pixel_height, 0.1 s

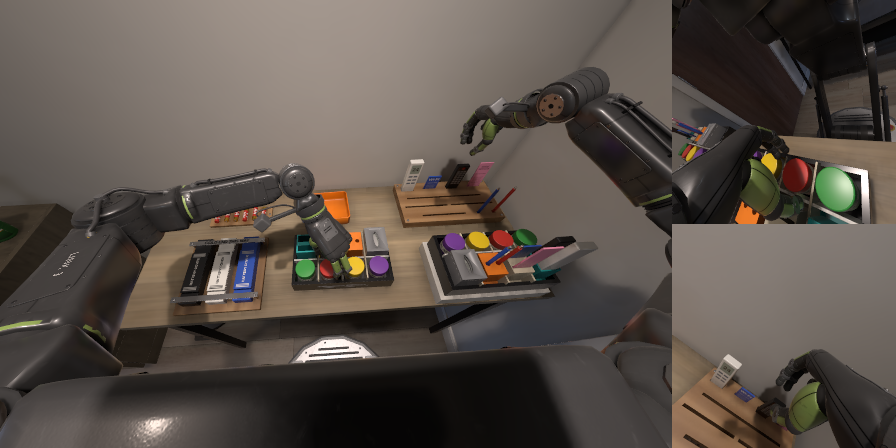R 352 369 500, -1 99 11, -12 -11 99, 26, tips 15 26 124, 24 67 126, 7 67 126, -10 40 66, -22 40 60. L -20 516 235, -1 100 0, -70 -1 72, 60, tips 14 -7 124, 24 -82 126, 6 -82 125, -10 -41 59, -22 -41 53. Base. Head -3 56. Camera 621, 0 83 56, 100 0 0

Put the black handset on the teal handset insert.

R472145227506502501499t500499500i500500500m500500500r500500500l500499499 L321255117500484500498t501497500i500499500m501499500r500501505l501501503 B500500500 E500500
